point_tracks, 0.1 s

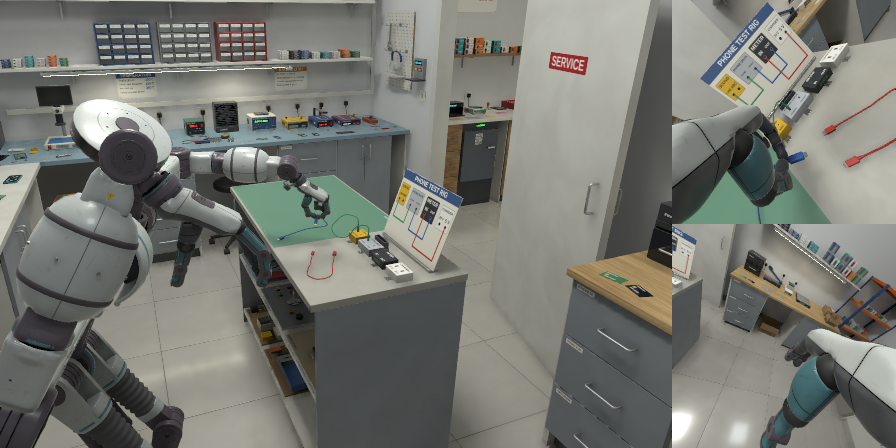R -202 89 901, 0 93 38, 99 -5 11, 119, tips 21 -14 152, 30 130 154, 6 130 155. L -79 -25 2188, -1 86 51, -100 0 -1, 0, tips 24 -46 133, 29 -65 136, 9 -55 79. Base. Camera 1825, 0 -93 -38
0: (212.5, 209.8, 0.856)
1: (177.5, 276.9, 0.893)
2: (259.1, 272.3, 0.909)
3: (0.021, -0.014, 0.152)
4: (0.030, 0.130, 0.154)
5: (0.006, 0.130, 0.155)
10: (315.9, 191.7, 2.127)
11: (313.8, 217.1, 2.188)
12: (318.5, 217.1, 2.188)
13: (0.024, -0.046, 0.133)
14: (0.029, -0.065, 0.136)
15: (0.009, -0.055, 0.079)
base: (0.000, 0.000, 0.000)

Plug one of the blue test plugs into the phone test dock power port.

0: (212.7, 209.7, 0.856)
1: (177.7, 276.7, 0.894)
2: (259.3, 272.0, 0.910)
10: (323.8, 192.5, 2.077)
11: (321.3, 214.8, 2.158)
12: (326.1, 214.7, 2.160)
13: (0.025, -0.057, 0.128)
14: (0.030, -0.054, 0.129)
15: (0.009, -0.056, 0.079)
